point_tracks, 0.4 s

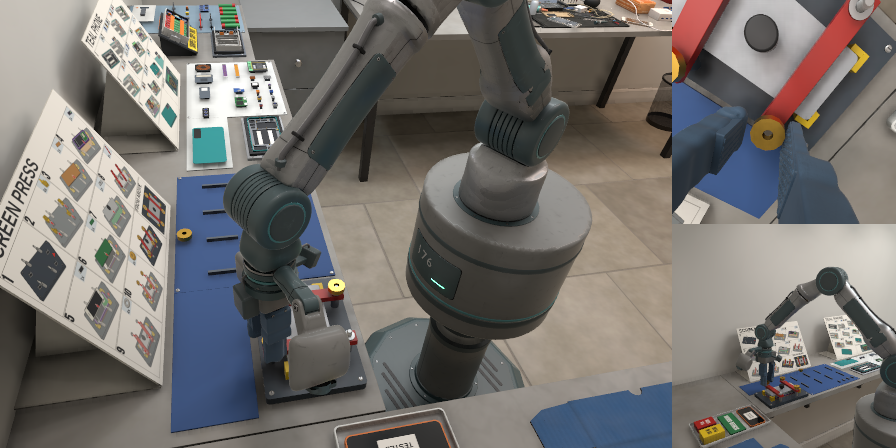R -88 177 714, -5 79 61, 54 54 -65, 33. Base. Camera 657, 6 -77 -64
0: (269.9, 287.6, 0.640)
1: (264.2, 335.4, 0.731)
2: (281.3, 361.6, 0.696)
base: (0.000, 0.000, 0.000)

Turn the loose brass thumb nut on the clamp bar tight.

0: (276.8, 283.9, 0.646)
1: (262.5, 341.2, 0.723)
2: (299.3, 344.1, 0.720)
